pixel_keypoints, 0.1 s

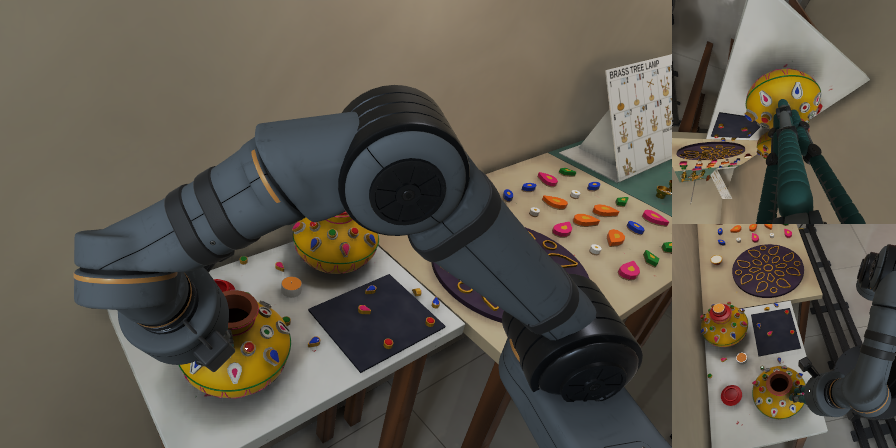R -163 167 680, 3 45 89, -96 28 -11, 15. Base. Camera 1426, 7 -80 -59

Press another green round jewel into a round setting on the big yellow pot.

R355649509387681507373688509 B500500500
